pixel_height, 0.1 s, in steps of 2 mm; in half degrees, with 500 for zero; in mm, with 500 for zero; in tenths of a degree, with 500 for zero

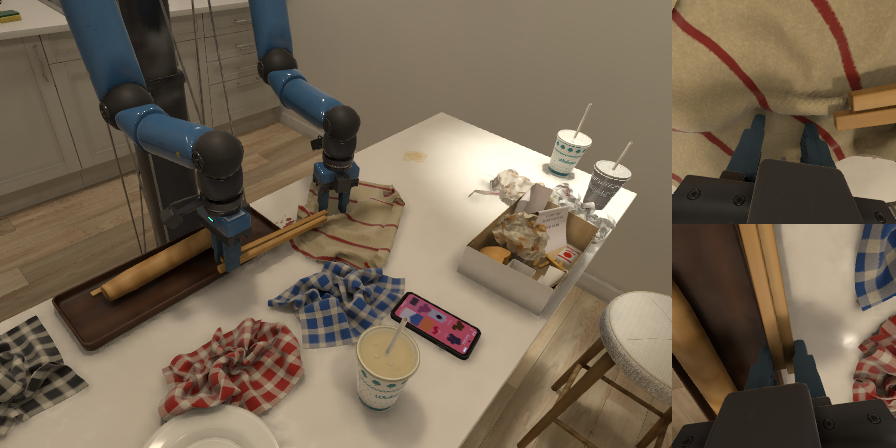R -152 578 592, 0 100 0, 72 0 -70, 22. L 48 626 836, 0 100 0, -93 0 -37, 40. Base. Camera 1560, 6 63 78, 100 -9 0

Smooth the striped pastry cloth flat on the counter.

R226258491500500500478 L331209465500500500499
